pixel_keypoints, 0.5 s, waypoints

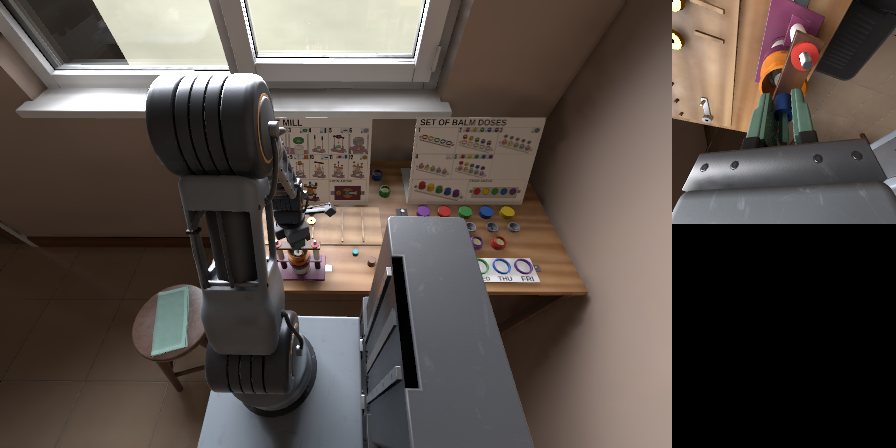R -108 45 771, 1 58 81, 49 70 -51, 19. Base. Head -89 54. Camera 1547, 0 -58 -81

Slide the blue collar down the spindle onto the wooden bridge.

R453483500455513505463535495 B500500500
